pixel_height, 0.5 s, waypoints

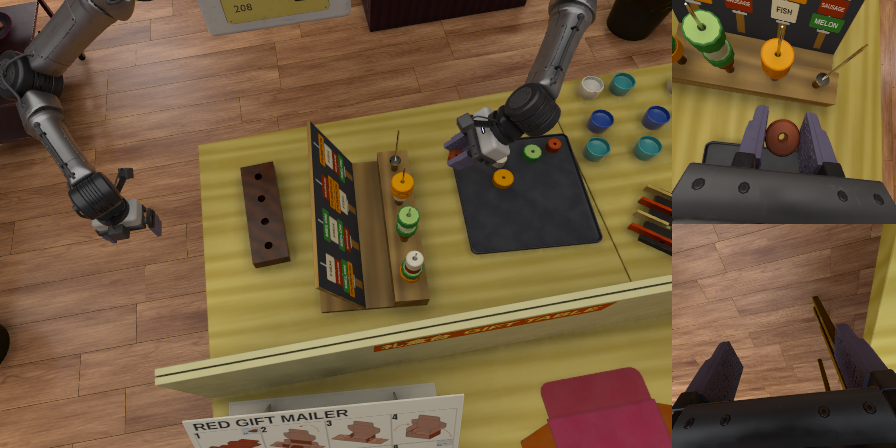R -519 959 428, 0 100 0, 99 0 15, 94. L 203 827 524, -66 75 -5, -7 0 100, 32. Base. Camera 1047, -5 91 41, 100 5 0

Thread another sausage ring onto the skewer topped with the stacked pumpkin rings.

R134230088 L408154256500500500496 B500500500
